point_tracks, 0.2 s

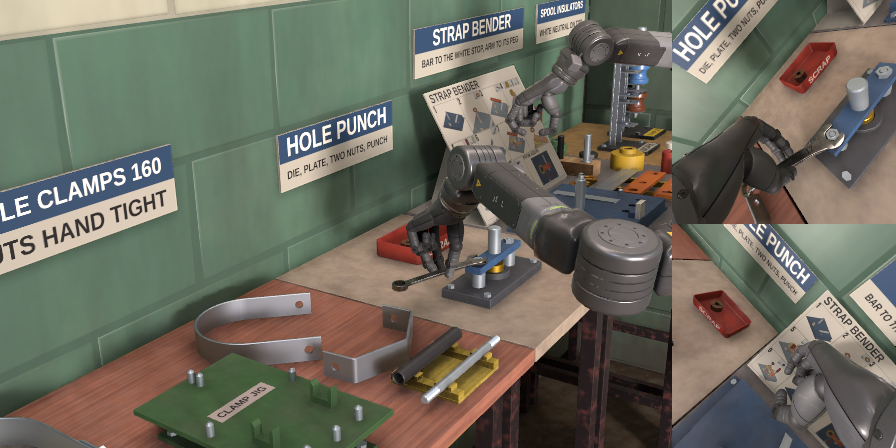R 413 -181 1733, 4 94 33, -92 -9 37, 13, tips 17 27 106, 17 67 108, 6 44 74, -9 40 66, -21 39 59. L 179 74 1401, 6 95 30, 56 21 -80, 12, tips 16 -29 125, 23 -56 125, 6 -57 125, -10 -43 56, -22 -42 51. Base. Camera 606, -4 -94 -33
0: (533.9, 79.5, 1.694)
1: (539.6, 137.1, 1.726)
2: (523.8, 136.3, 1.739)
3: (0.017, 0.027, 0.106)
4: (0.017, 0.067, 0.108)
5: (0.006, 0.044, 0.074)
6: (-0.009, 0.040, 0.066)
7: (-0.021, 0.039, 0.059)
10: (438.5, 198.9, 1.365)
11: (446.7, 269.2, 1.388)
12: (434.2, 264.4, 1.413)
13: (0.016, -0.029, 0.125)
14: (0.023, -0.056, 0.125)
15: (0.006, -0.057, 0.125)
16: (-0.010, -0.043, 0.056)
17: (-0.022, -0.042, 0.051)
base: (0.000, 0.000, 0.000)

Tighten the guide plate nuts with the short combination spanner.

0: (533.6, 79.6, 1.695)
1: (539.2, 137.2, 1.727)
2: (523.6, 136.5, 1.739)
5: (0.006, 0.044, 0.073)
6: (-0.009, 0.040, 0.065)
10: (435.4, 197.3, 1.370)
11: (441.1, 266.6, 1.398)
12: (433.6, 263.5, 1.414)
13: (0.017, -0.054, 0.116)
14: (0.023, -0.052, 0.123)
15: (0.006, -0.055, 0.124)
17: (-0.021, -0.041, 0.052)
